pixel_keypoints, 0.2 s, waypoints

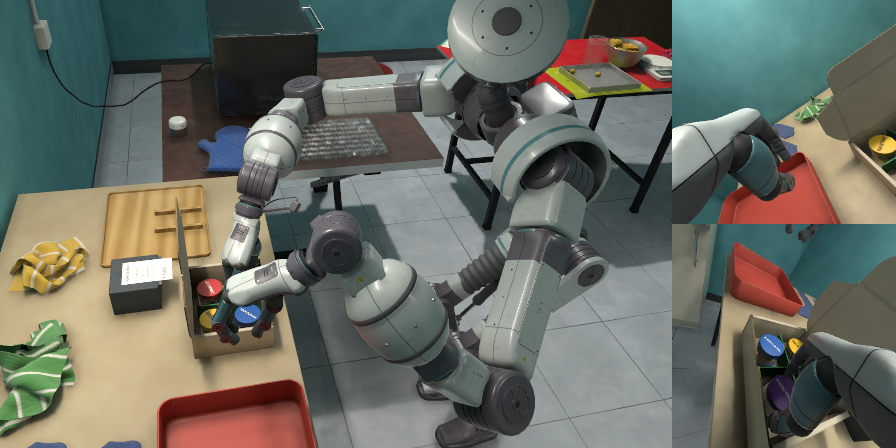R -225 142 1407, -9 78 63, -38 55 -74, 42, tips 21 15 153, 21 100 154, 9 55 82. L -161 188 1046, -21 79 57, 95 3 31, 22, tips 22 -37 153, 30 -79 154, 6 -80 155. Base. Camera 1047, 5 -79 -62

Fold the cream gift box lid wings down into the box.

R405531500413574502399600498t500499500i500500500m500500508 L417575502418648501398649503t500499500i500501500m500500500 B500500500
